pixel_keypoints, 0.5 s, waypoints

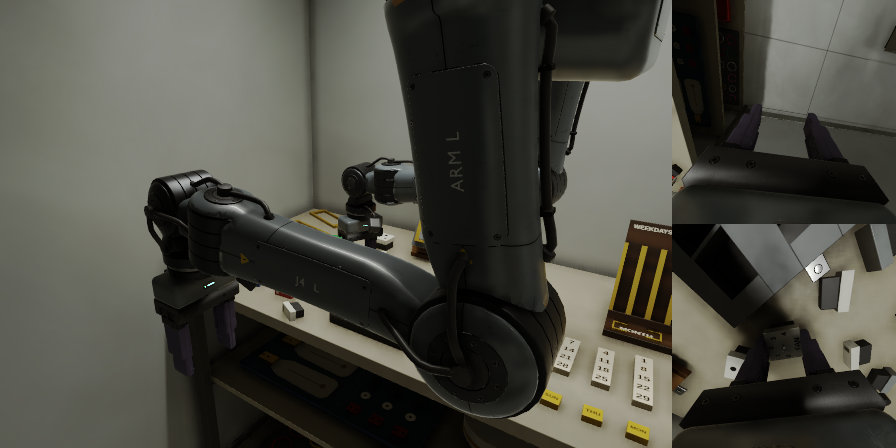R 57 96 1061, 0 94 35, -89 16 -42, 44. L -175 170 597, 1 93 35, -58 29 -76, 60. Base. Camera 500, -1 -94 -35

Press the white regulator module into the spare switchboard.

R528463464537533466518540466
